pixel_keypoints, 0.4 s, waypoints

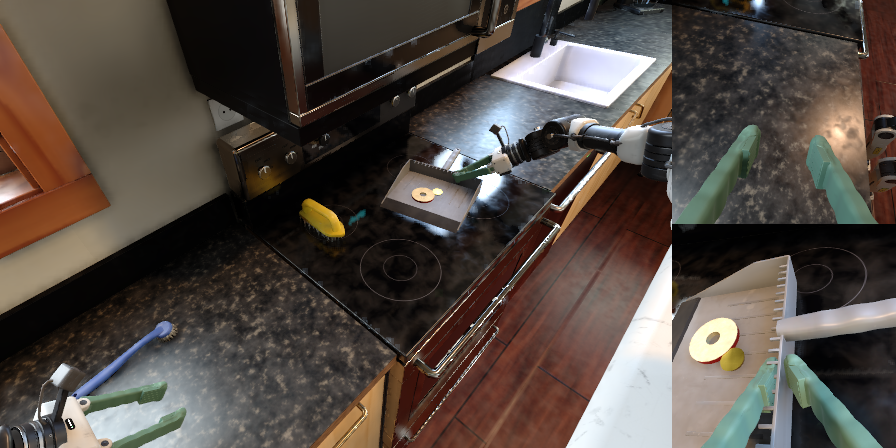R 390 -153 1191, -74 29 60, 39 -54 74, 2. L -274 291 596, 54 10 83, 72 45 -53, 46. Camera 759, -5 -73 -68

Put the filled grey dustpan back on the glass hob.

R658406499619434486622421511 L245809501338791501321749498
